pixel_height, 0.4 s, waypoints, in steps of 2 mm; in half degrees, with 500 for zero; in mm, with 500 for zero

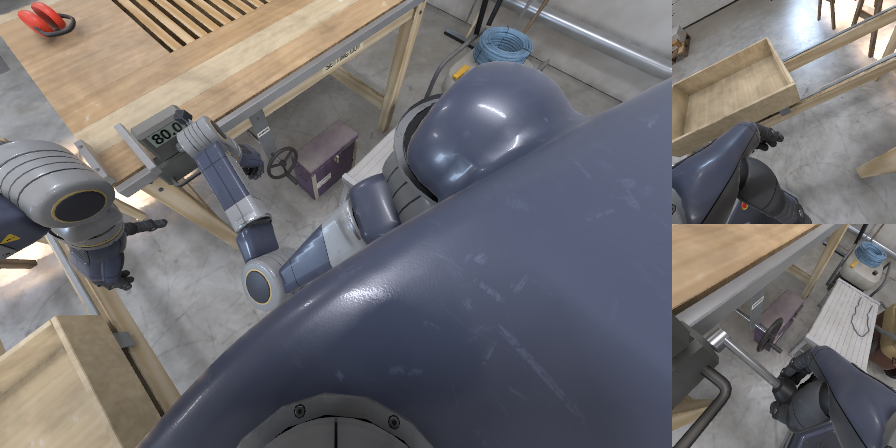R -281 570 385, -37 92 -10, 55 31 78, 22, tips 15 30 125, 22 67 127, 4 66 127, -12 56 122, -28 58 109. L -376 418 113, -3 94 33, 65 -23 72, 96, tips 15 12 123, 21 -106 124, 4 -106 125, -13 -107 122, -28 -104 102. Camera 1389, 0 93 36, 100 0 0

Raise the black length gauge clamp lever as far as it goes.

R240168415501501500504t500497499i500502500m500503499r500504500l500504500 L138246485500500500500
